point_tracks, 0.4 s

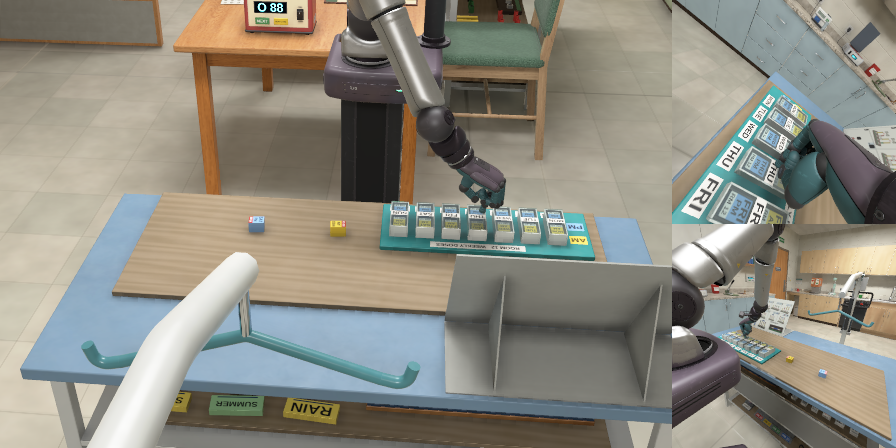R 316 -33 1792, 1 83 55, 99 5 -10, 0, tips 21 44 80, 17 46 124, 6 44 75, -10 40 66, -22 38 60. Base. Camera 1037, 0 -83 -55
0: (487.0, 158.9, 1.726)
1: (477.3, 207.6, 1.793)
2: (486.7, 208.0, 1.791)
3: (0.021, 0.044, 0.080)
4: (0.017, 0.046, 0.124)
5: (0.006, 0.044, 0.075)
6: (-0.010, 0.040, 0.066)
7: (-0.022, 0.038, 0.060)
base: (0.000, 0.000, 0.000)

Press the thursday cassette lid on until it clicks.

0: (482.1, 159.8, 1.728)
1: (472.5, 208.3, 1.795)
2: (481.9, 208.8, 1.794)
4: (0.017, 0.048, 0.125)
